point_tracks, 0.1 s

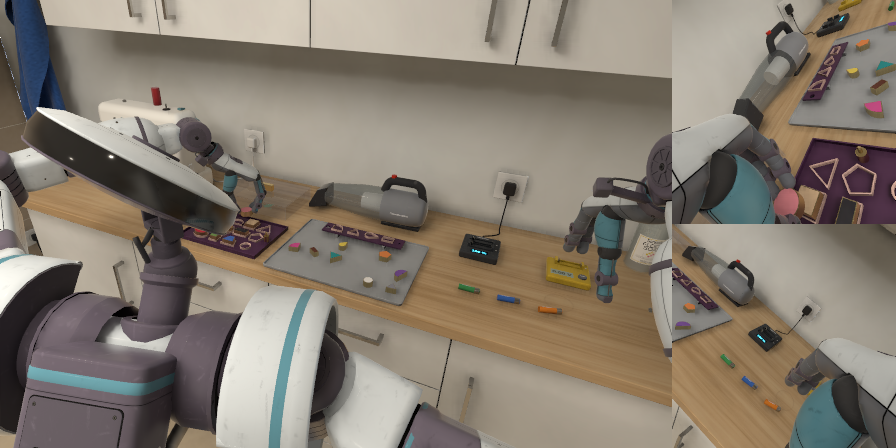R 425 70 716, -3 88 48, 16 -47 87, 119, tips 21 -14 152, 30 130 154, 6 130 155. L -264 -50 1244, -2 88 48, -91 18 -38, 27, tips 22 -34 153, 34 -82 154, 9 -81 154. Base. Camera 623, 3 -88 -48
0: (612.2, 200.0, 0.659)
1: (603.9, 289.5, 0.655)
2: (574.2, 243.6, 0.776)
3: (0.021, -0.014, 0.152)
4: (0.030, 0.130, 0.154)
5: (0.006, 0.130, 0.155)
10: (241.0, 167.2, 1.187)
11: (236.4, 207.2, 1.235)
12: (252.3, 204.5, 1.253)
13: (0.022, -0.034, 0.153)
14: (0.034, -0.082, 0.154)
15: (0.009, -0.081, 0.154)
base: (0.000, 0.000, 0.000)

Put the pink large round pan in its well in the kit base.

0: (612.4, 199.9, 0.658)
1: (604.2, 289.4, 0.655)
2: (574.4, 243.5, 0.776)
10: (224.7, 164.1, 1.204)
11: (223.0, 203.2, 1.255)
12: (234.1, 201.4, 1.268)
13: (0.023, -0.050, 0.149)
14: (0.033, -0.075, 0.152)
15: (0.009, -0.072, 0.151)
